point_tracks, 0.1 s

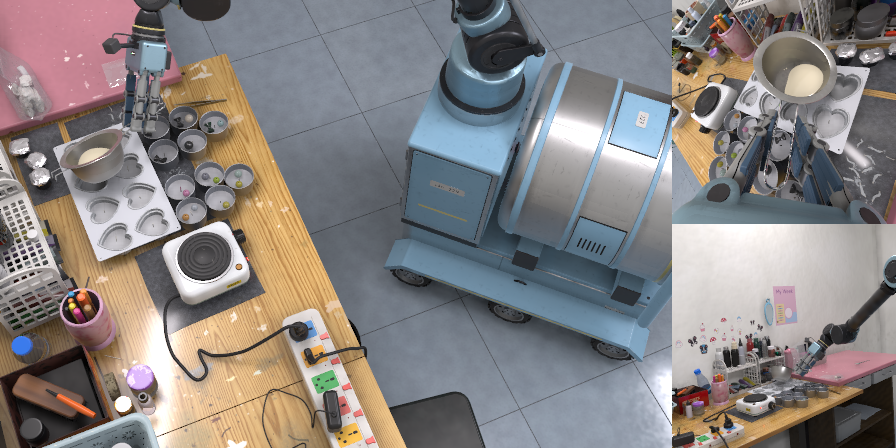R -393 -209 1775, -16 95 25, -56 -30 77, 28. Camera 1554, 2 -50 -87
0: (144.6, 58.3, 1.744)
1: (143.0, 121.0, 1.756)
2: (133.4, 115.9, 1.793)

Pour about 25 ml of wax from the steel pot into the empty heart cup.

0: (144.8, 58.5, 1.745)
1: (140.0, 119.7, 1.767)
2: (136.1, 117.6, 1.783)
